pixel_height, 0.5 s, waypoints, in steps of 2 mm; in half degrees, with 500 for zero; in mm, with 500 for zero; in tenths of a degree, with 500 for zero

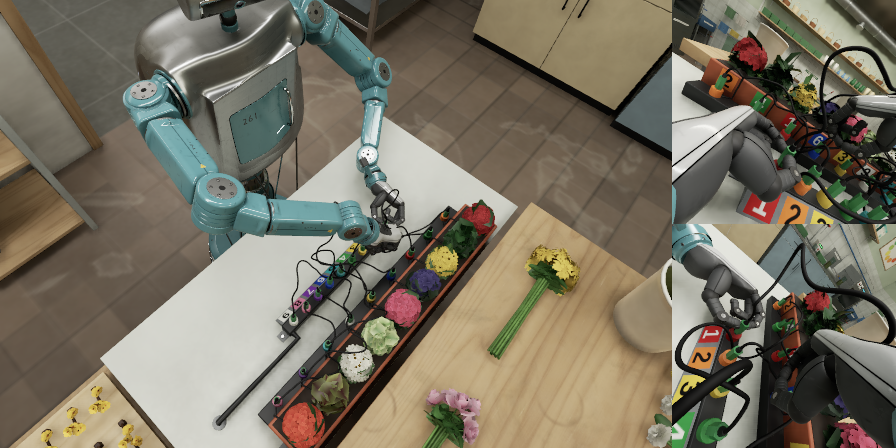R 175 996 489, 4 99 -13, 95 0 31, 0, tips 18 38 107, 19 50 108, 6 45 63. L 192 1034 585, -28 22 -93, -96 -1 29, 2, tips 20 -34 107, 19 -57 109, 6 -45 63. Base. Camera 1945, 5 87 50, 100 -5 0

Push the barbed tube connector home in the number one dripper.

R382251475t502518488i504483487m500500500 L383227454500500500498t500501500i501500500m500500501 B500500500
